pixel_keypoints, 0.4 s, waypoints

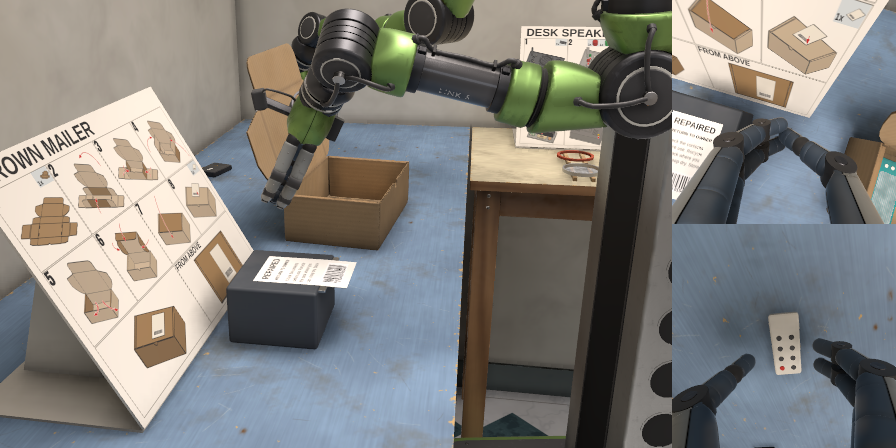R -98 -228 1752, 1 93 36, 91 14 -38, 62, tips 0 -40 145, 12 39 147, -12 39 146. L -82 -41 1021, -42 85 31, -2 -35 94, 0, tips 0 3 144, 12 -5 146, -12 -5 146. Base. Camera 1252, -1 -94 -35

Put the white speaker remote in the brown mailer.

R456300506442372507475377506t500500500i500500501m500500500 L475338500t500500500i500501500m500500500 B500500500
